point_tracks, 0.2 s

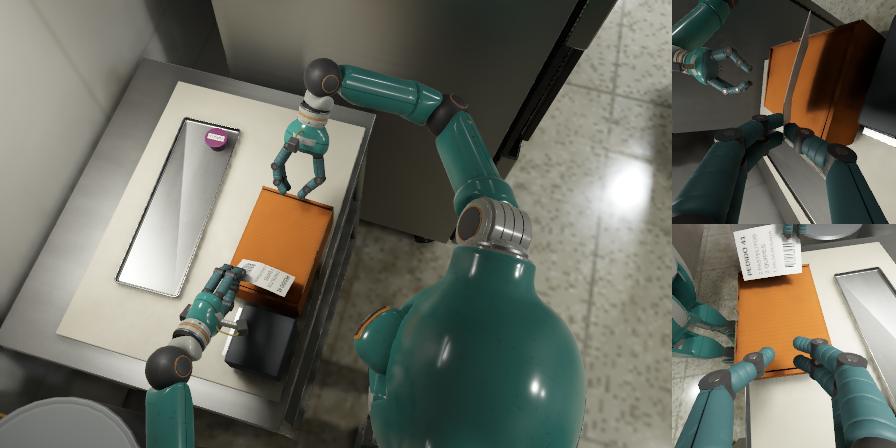R -86 -73 1140, -26 86 45, -92 -36 14, 19, tips 0 -19 146, 12 18 147, -12 18 147. L -193 101 1061, 31 -55 78, -6 80 59, 0, tips 0 8 145, 12 -6 146, -12 -6 147. Base. Camera 1186, 1 -39 -92
0: (307.2, 133.6, 1.087)
1: (301.8, 191.1, 1.138)
2: (284.3, 184.4, 1.143)
3: (0.000, -0.019, 0.146)
4: (0.012, 0.018, 0.147)
5: (-0.012, 0.018, 0.147)
10: (203.5, 318.7, 0.968)
11: (234.7, 279.8, 1.067)
12: (234.2, 272.0, 1.055)
13: (0.000, 0.008, 0.145)
14: (0.012, -0.006, 0.146)
15: (-0.012, -0.006, 0.147)
base: (0.000, 0.000, 0.000)

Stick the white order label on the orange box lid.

0: (307.4, 133.6, 1.087)
1: (302.0, 191.1, 1.138)
2: (284.5, 184.3, 1.143)
10: (215.3, 290.7, 0.985)
11: (243.5, 255.6, 1.086)
12: (243.7, 247.7, 1.075)
13: (0.000, 0.004, 0.143)
14: (0.012, -0.003, 0.145)
15: (-0.012, -0.002, 0.145)
